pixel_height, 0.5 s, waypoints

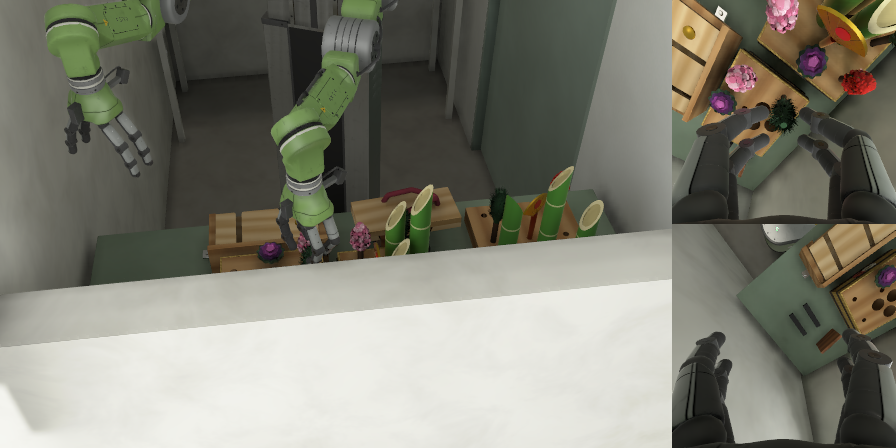R -443 884 1093, 0 100 0, 88 0 -48, 126, tips 18 -74 147, 18 74 147, -18 74 147, -18 -74 147. L -77 998 955, 0 100 0, 66 0 -75, 33, tips 18 24 146, 18 -25 146, -18 -25 146, -18 25 146. Base. Camera 1188, -2 70 71, 100 3 0

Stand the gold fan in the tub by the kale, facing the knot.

R108152304m500500500 L331209227500486500488t500496500i500506500m500506500r500494500 B500500500
